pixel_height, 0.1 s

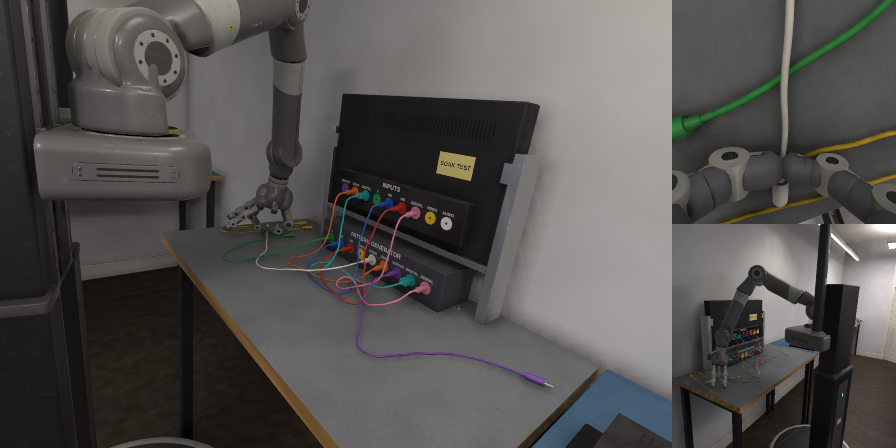R -183 385 1135, -17 96 24, -98 -14 -14, 0, tips 0 -13 157, 30 120 161, 0 6 160, -30 122 160. Base. Camera 391, 3 28 96, 99 -11 0

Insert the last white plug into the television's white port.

R266230007500500500500t500521485i500492506m500469474r500492506 B500500500
